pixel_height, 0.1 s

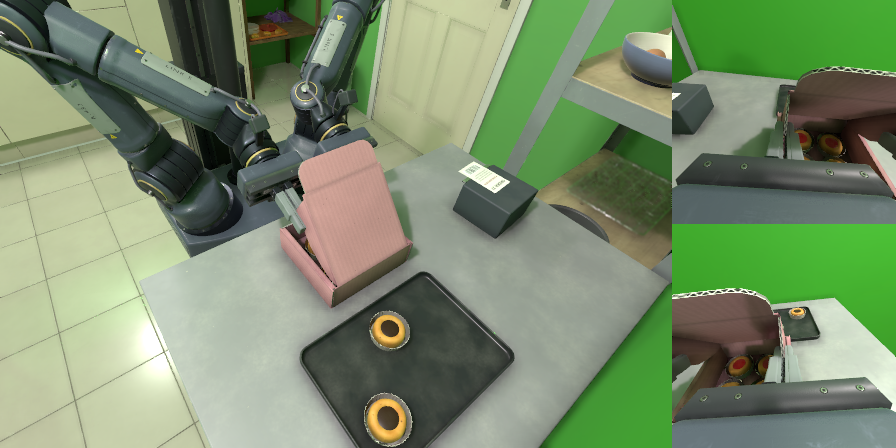R -25 416 393, 56 33 -76, -81 1 -59, 2. L 99 416 484, 57 33 -75, -80 -1 -60, 2. Base. Camera 524, 5 72 69, 100 -7 0

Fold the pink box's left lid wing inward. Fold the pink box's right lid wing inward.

R300225100494498499511 L372193099497502495498 B500500500
